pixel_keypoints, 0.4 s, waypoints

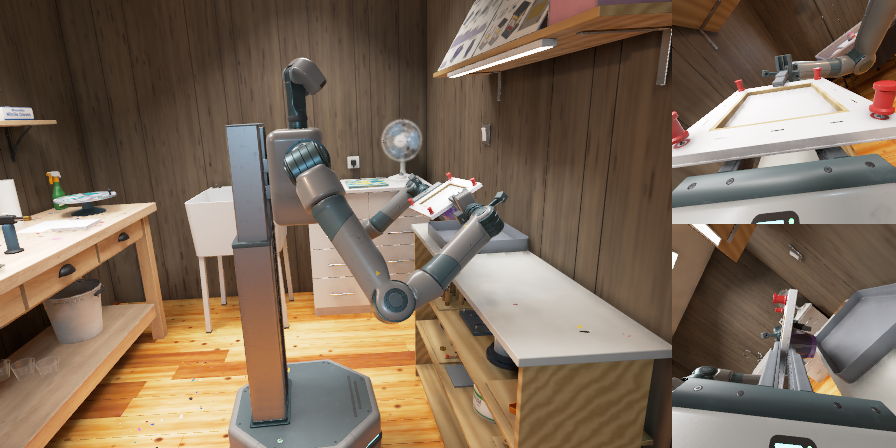R 387 -75 1363, -6 -27 96, 52 81 27, 12. L 396 -53 1456, 28 35 -89, -83 55 -5, 74. Base. Camera 1303, -5 -97 -25

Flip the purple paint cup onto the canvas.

R629478500613462501619468499 L597460500608486502621457496 B500500500
